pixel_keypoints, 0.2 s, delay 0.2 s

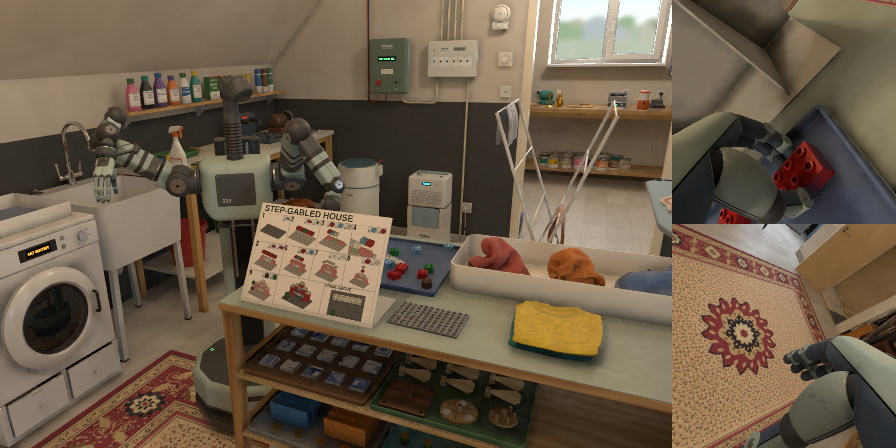R -699 -90 1635, 2 95 32, 11 31 -94, 81, tips 13 -10 103, 18 89 104, 3 90 105, -11 90 102. L -57 134 1756, 2 95 32, 31 -31 90, 27, tips 12 -19 104, 20 -58 105, 5 -58 105, -8 -33 50. Base. Camera 701, -2 -95 -31

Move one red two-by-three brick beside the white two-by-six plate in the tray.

R270398500280449500271462500 L485494496487543492484547499t502481495i499510497m500508498r500499497 B500500500
